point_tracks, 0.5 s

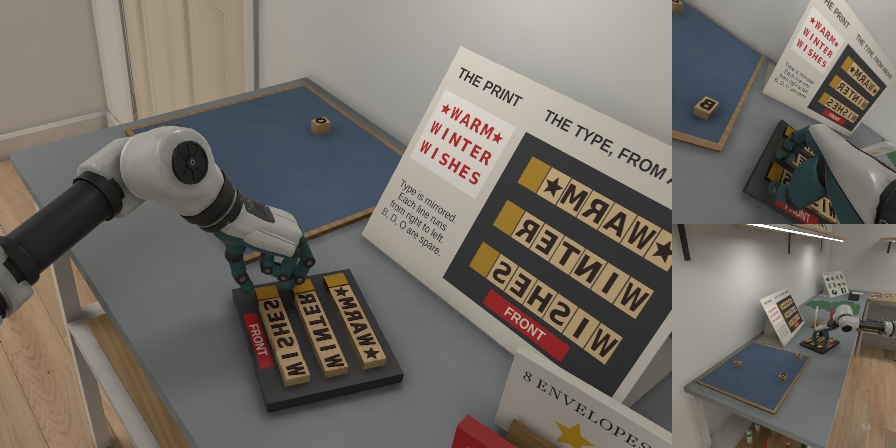R -86 70 871, -5 80 60, 94 -16 29, 33, tips 16 23 124, 24 69 125, 5 71 125, -10 42 57, -22 41 51. Base. Camera 635, 6 -80 -60
0: (264.6, 200.1, 0.800)
1: (245.2, 282.8, 0.864)
2: (286.1, 275.1, 0.879)
3: (0.016, 0.023, 0.124)
4: (0.024, 0.069, 0.125)
5: (0.005, 0.071, 0.125)
6: (-0.010, 0.042, 0.057)
7: (-0.022, 0.041, 0.051)
base: (0.000, 0.000, 0.000)

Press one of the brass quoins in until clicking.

0: (264.8, 197.4, 0.797)
1: (245.4, 280.6, 0.861)
2: (286.2, 272.9, 0.877)
3: (0.015, 0.023, 0.124)
4: (0.023, 0.070, 0.125)
5: (0.006, 0.070, 0.126)
6: (-0.010, 0.040, 0.065)
7: (-0.021, 0.038, 0.058)
